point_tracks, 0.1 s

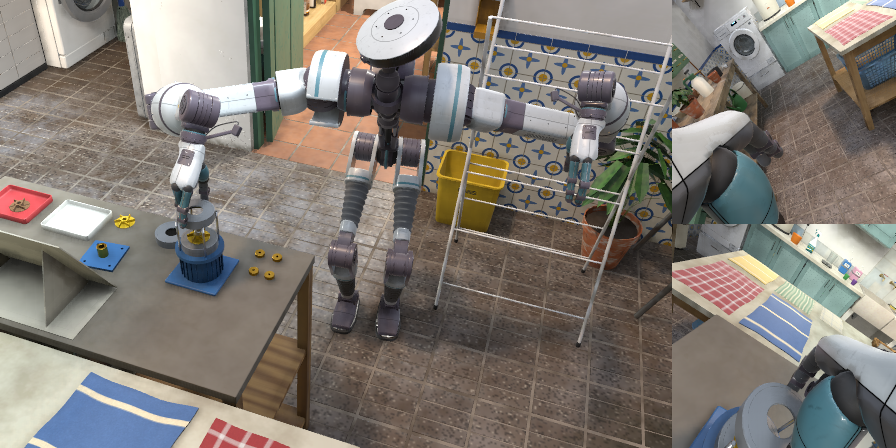R -359 -37 1675, -4 78 63, -32 58 -74, 61, tips 21 2 153, 21 111 155, 9 56 79. L 623 -113 1766, -4 78 63, 17 -61 77, 119, tips 21 14 152, 30 -130 154, 6 -130 154. Base. Camera 1253, 4 -78 -63
0: (187.6, 168.9, 1.599)
1: (200.2, 199.4, 1.705)
2: (184.6, 217.7, 1.644)
3: (0.021, 0.002, 0.153)
4: (0.021, 0.111, 0.155)
5: (0.009, 0.056, 0.079)
10: (581.7, 141.9, 1.691)
11: (567.0, 166.2, 1.819)
12: (572.2, 195.6, 1.712)
13: (0.021, 0.014, 0.152)
14: (0.030, -0.130, 0.154)
15: (0.006, -0.130, 0.154)
base: (0.000, 0.000, 0.000)

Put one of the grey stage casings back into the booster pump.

0: (187.8, 170.2, 1.602)
1: (198.9, 202.3, 1.701)
2: (186.3, 217.1, 1.653)
3: (0.021, 0.017, 0.154)
4: (0.022, 0.097, 0.155)
10: (581.8, 141.7, 1.691)
11: (567.1, 166.1, 1.820)
12: (572.2, 195.5, 1.712)
